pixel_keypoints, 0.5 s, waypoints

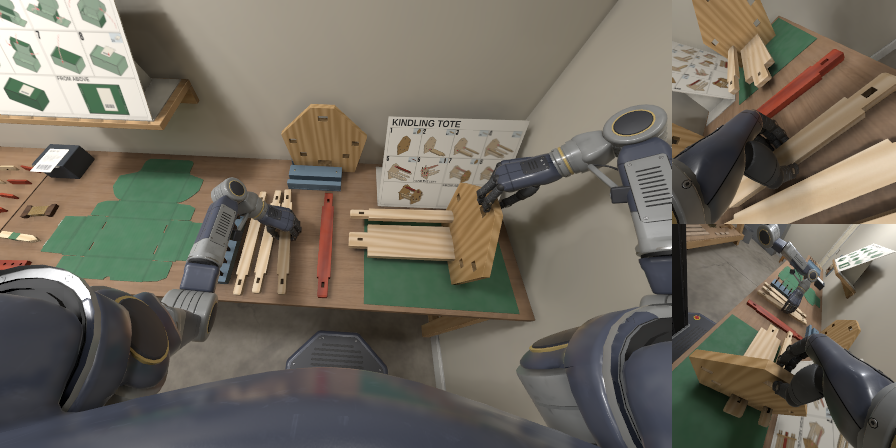R 368 -44 575, -4 50 87, -99 -10 2, 12, tips 15 32 124, 25 59 125, 7 59 125, -10 42 56, -22 42 51. L -164 42 804, 0 50 87, -100 -4 2, 30, tips 17 -21 124, 20 -67 125, 3 -66 125, -13 -65 121, -28 -62 109. Base. Head 4 60. Camera 1605, 0 -50 -87

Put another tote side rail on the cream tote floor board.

R689421513658473510650472510t504531487i496484494m498486492r500500500l501500500 L453476405455510416466508420t499468489i500518494m501509496r501504499l500500500 B500500500 E499500
